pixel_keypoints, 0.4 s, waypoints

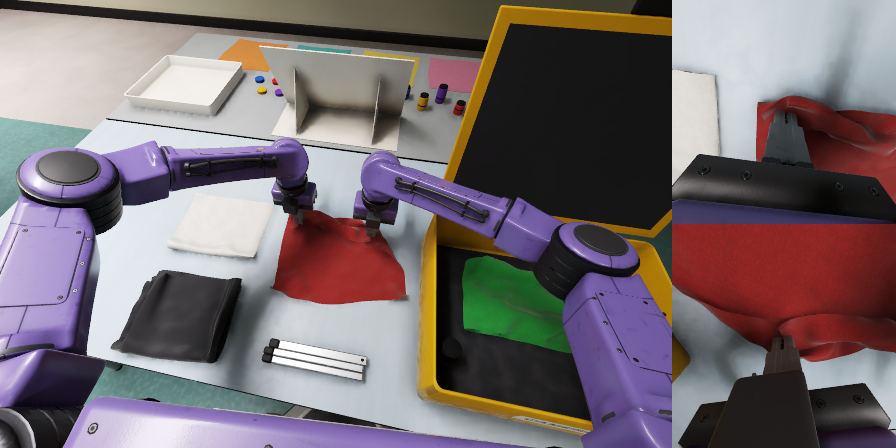R 90 15 753, 1 54 84, -98 -17 12, 2. L -95 -18 777, 1 54 84, 98 17 -12, 2. Base. Head 6 54. Camera 643, 0 -58 -81

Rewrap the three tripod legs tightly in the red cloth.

R534463504533507504528504504 L455437514464481513459480512 B500500500
